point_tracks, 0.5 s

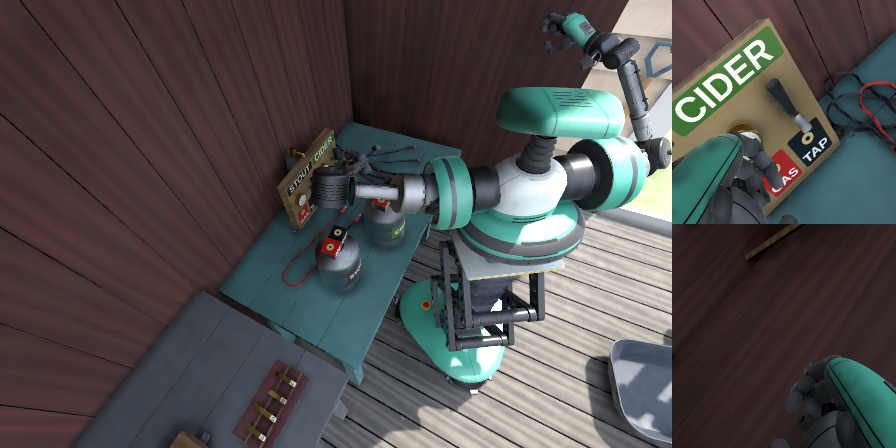R 649 -584 1016, -37 -21 90, -40 -85 -36, 14, tips 17 26 106, 17 68 107, 6 43 74, -10 40 66, -21 39 60. L 47 -192 1344, 11 44 89, 72 58 -38, 14, tips 17 -26 106, 17 -68 108, 6 -44 75, -10 -40 66, -21 -39 60. Base. Camera 1898, -11 -57 -81
0: (582.6, 23.5, 0.907)
1: (542.8, 42.5, 1.022)
2: (541.0, 31.0, 1.010)
3: (0.017, 0.026, 0.106)
4: (0.017, 0.068, 0.107)
5: (0.006, 0.043, 0.074)
6: (-0.010, 0.040, 0.066)
7: (-0.021, 0.039, 0.060)
10: (343.8, 158.9, 1.237)
11: (349.4, 179.0, 1.337)
12: (343.3, 174.6, 1.350)
13: (0.017, -0.026, 0.106)
14: (0.017, -0.068, 0.108)
15: (0.006, -0.044, 0.075)
16: (-0.010, -0.040, 0.066)
17: (-0.021, -0.039, 0.060)
base: (0.000, 0.000, 0.000)

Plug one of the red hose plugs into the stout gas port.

0: (582.6, 23.6, 0.907)
1: (542.9, 42.5, 1.022)
2: (541.0, 31.0, 1.010)
4: (0.017, 0.067, 0.107)
10: (330.1, 190.6, 1.288)
11: (340.3, 206.2, 1.386)
12: (334.1, 202.6, 1.401)
13: (0.017, -0.026, 0.107)
15: (0.007, -0.043, 0.075)
16: (-0.010, -0.040, 0.065)
